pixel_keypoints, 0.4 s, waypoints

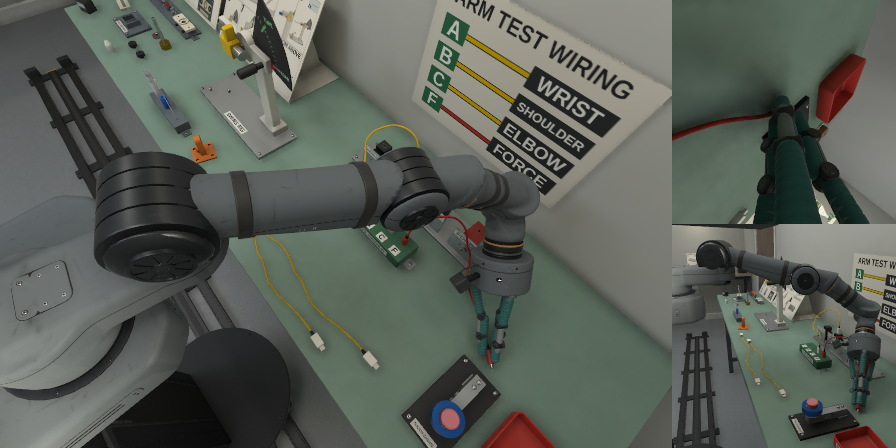R 299 242 649, 3 96 27, 89 10 -44, 15. Base. Camera 706, 1 -49 -87

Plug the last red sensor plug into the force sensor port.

R685571338660638412672646420 B500500500
